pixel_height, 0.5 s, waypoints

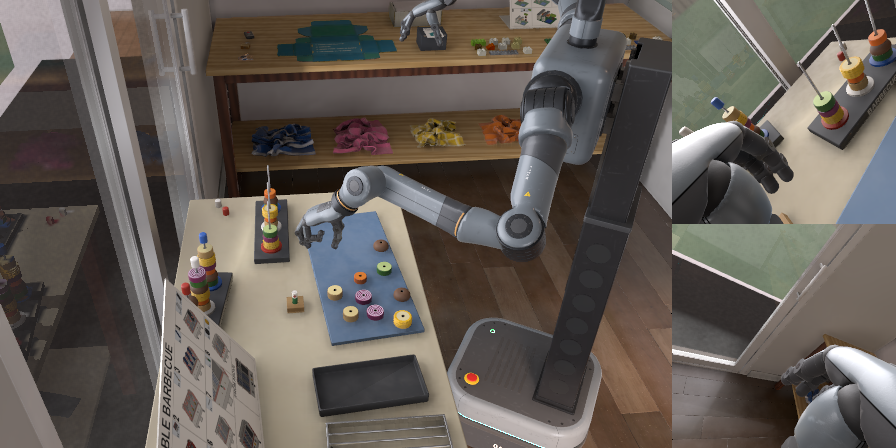R 254 728 1923, 0 100 0, -89 0 46, 96, tips 17 -13 122, 29 106 123, 6 107 125, -18 107 121. L -44 972 1236, 0 100 0, 97 0 -23, 47, tips 17 -15 124, 26 -78 125, 6 -78 125, -13 -40 67. Base. Camera 1121, -1 60 80, 100 1 0

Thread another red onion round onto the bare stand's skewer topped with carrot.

R421038393 L363280072500490499501t500500500i500500500r500500500 B500500500
